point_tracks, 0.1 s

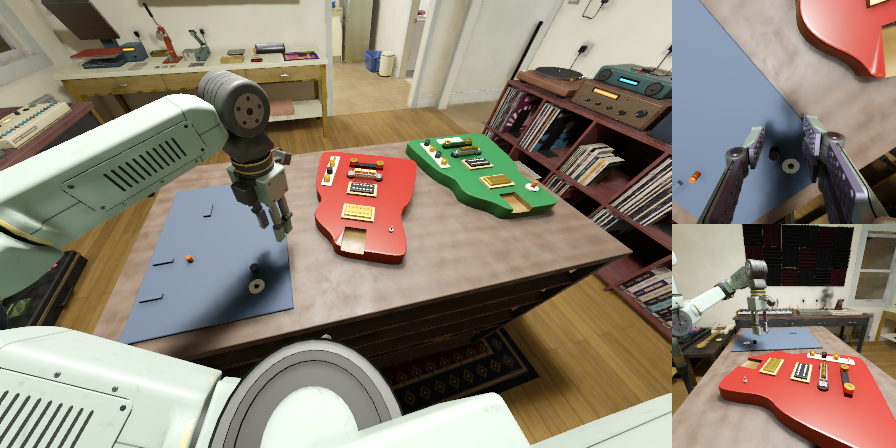R -135 2 483, 0 66 75, 88 36 -31, 42. Base. Head -14 48. Camera 466, 0 -67 -74
0: (258.0, 179.0, 0.393)
1: (261.0, 218.9, 0.493)
2: (283.8, 229.2, 0.473)
base: (0.000, 0.000, 0.000)
head: (-0.243, 0.838)

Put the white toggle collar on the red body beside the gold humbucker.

0: (238.8, 202.5, 0.365)
1: (246.6, 240.1, 0.465)
2: (269.9, 252.1, 0.445)
head: (-0.242, 0.838)
